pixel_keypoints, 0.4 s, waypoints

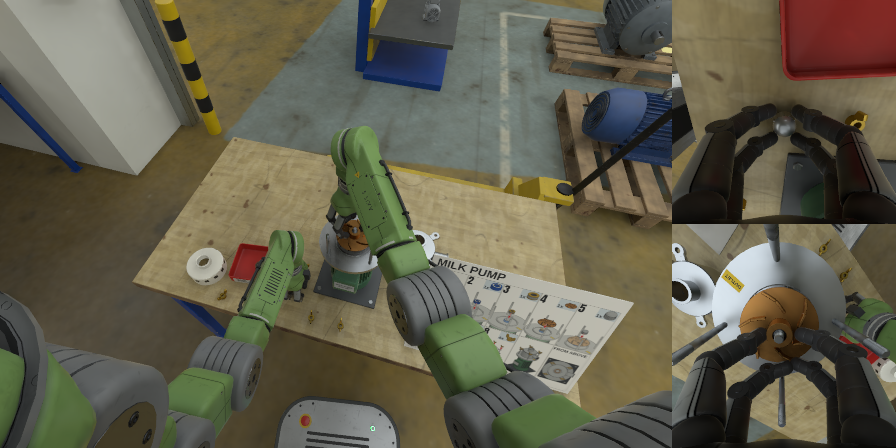R 34 4 802, -1 58 81, -88 39 -28, 28, tips 19 -24 147, 18 20 147, -18 14 145, -18 2 138. L -117 197 951, 0 56 83, 21 -81 55, 15, tips 18 15 147, 18 -16 147, -18 -14 147, -18 16 147. Base. Head 6 56. Camera 1654, 0 -56 -83

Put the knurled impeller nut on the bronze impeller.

R515455501522495503502508499t499494500i500506500m500508501r500487504 L456570500461591496460601504t500492500i500508500m500509500r500491500 B500500500
